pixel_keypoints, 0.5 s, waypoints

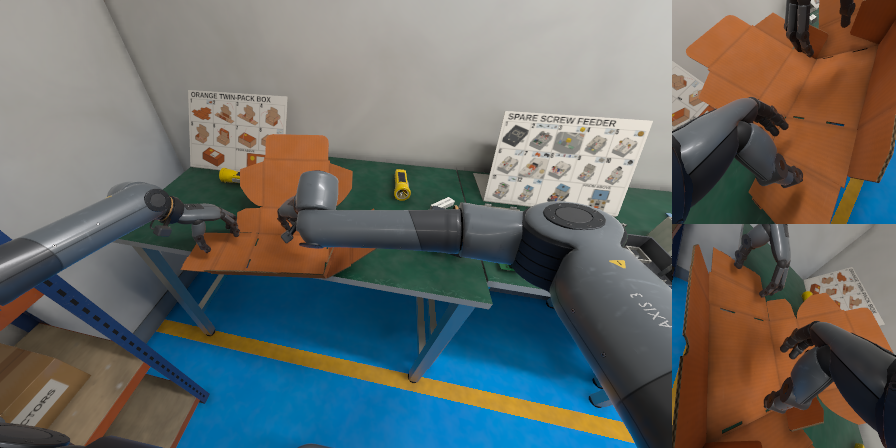R -93 21 652, 14 60 79, -72 -48 49, 71, tips 17 3 124, 28 90 124, 6 90 125, -16 90 121. L -319 42 689, 8 73 68, -67 54 -51, 65, tips 17 -6 124, 27 -87 125, 6 -88 125, -16 -88 121. Base. Head 9 43. Camera 1354, 0 -73 -68

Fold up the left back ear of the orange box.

R453506605476557590455528591t500500500m500500500r500500500 L360437580367507530390481566t500500500i500500500m500500500r500500500 B500500500 E501500
